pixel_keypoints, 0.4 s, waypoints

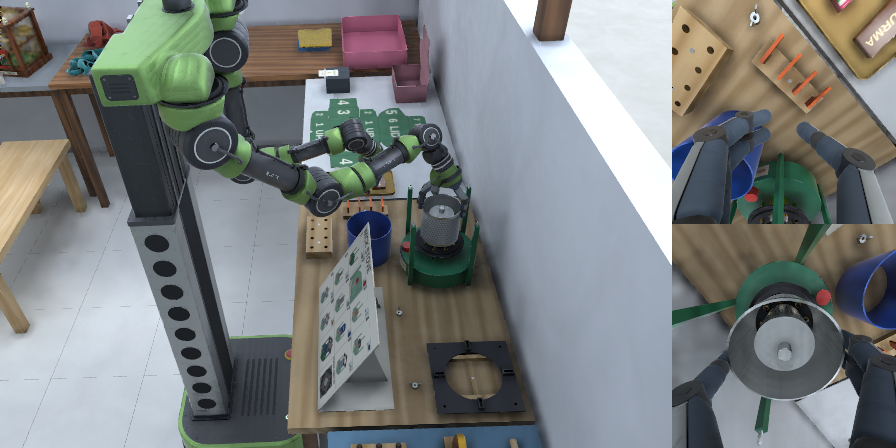R 311 -47 1727, 3 76 65, -89 -27 36, 106, tips 0 -61 145, 12 62 147, -12 62 146. L 114 -127 1953, 3 76 65, 78 -43 46, 28, tips 0 23 145, 12 -22 147, -12 -22 147. Base. Camera 1327, -4 -76 -65

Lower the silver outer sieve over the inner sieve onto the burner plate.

R608428502622485503586470500t500519502i500483502m500484502 L534396500540436501527447499t500500500i500500500m500500500 B500500500
